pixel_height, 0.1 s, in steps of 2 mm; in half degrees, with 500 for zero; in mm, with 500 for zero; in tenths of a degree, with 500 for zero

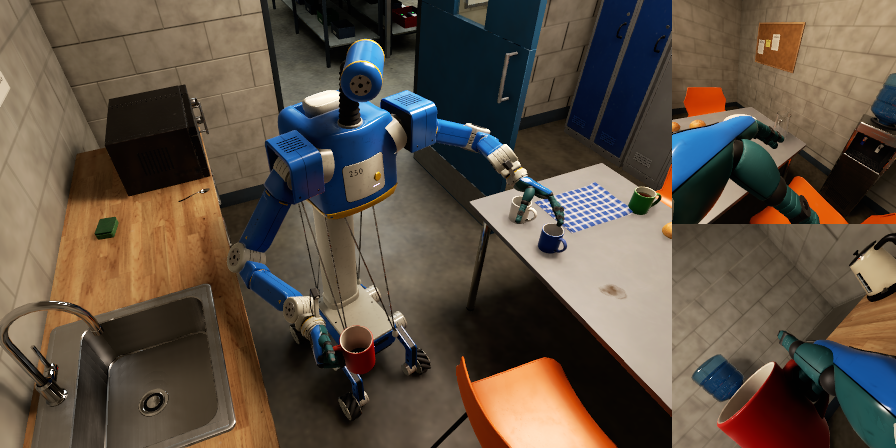R -16 935 586, 93 2 -36, -36 0 -93, 0, tips 65 95 80, 23 46 56, 5 45 53. L 543 900 1009, -14 59 -79, -99 0 17, 96, tips 15 12 123, 21 -106 124, 4 -106 125. Base. Camera 2034, -4 65 76, 100 7 0

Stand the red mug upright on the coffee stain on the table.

R355359550500500500500t499500500i500502499m500502499 L538219567500500500500t500500500i500500500m500500500 B521503575
